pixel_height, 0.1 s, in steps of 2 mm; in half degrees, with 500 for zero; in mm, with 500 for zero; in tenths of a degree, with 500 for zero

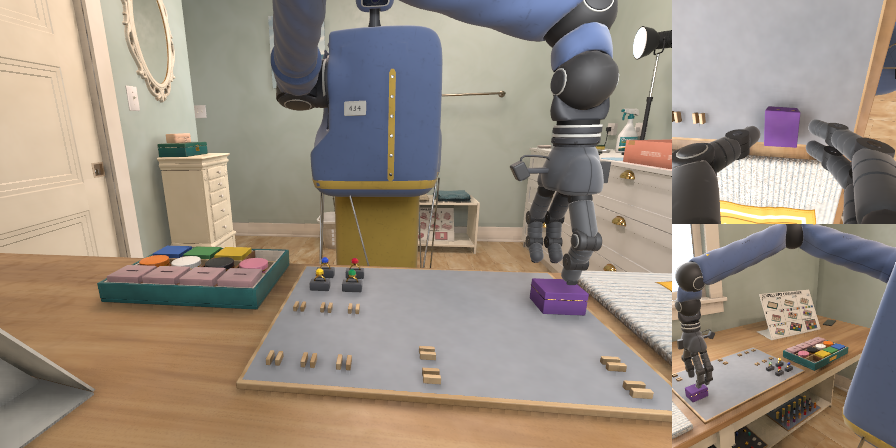R 346 209 540, 0 100 1, 13 -1 99, 62, tips 0 -43 176, 15 41 178, -15 41 178. Base. Camera 1059, -1 26 97, 100 2 0

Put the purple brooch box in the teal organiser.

R560259425499500500501t500500500i500500500m500500500 B500500500
